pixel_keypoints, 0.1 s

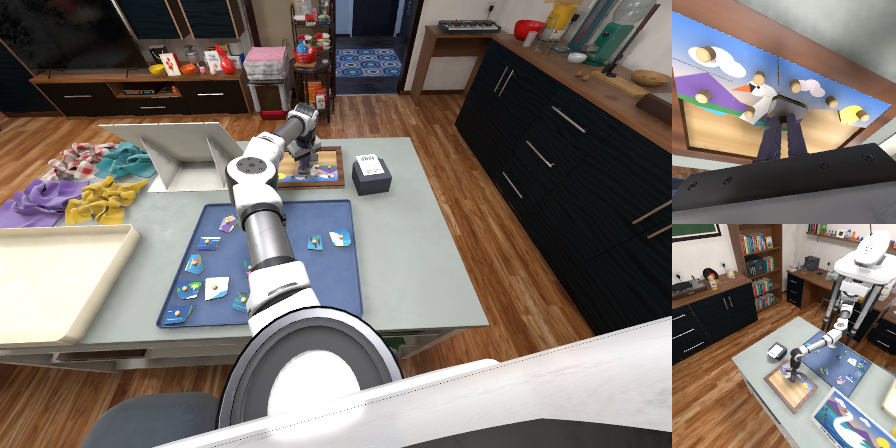R -124 -232 886, -14 44 89, -79 49 -37, 10. Base. Camera 610, 0 -60 -80

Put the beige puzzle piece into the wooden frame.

R468379501470411498467415503 B500500500
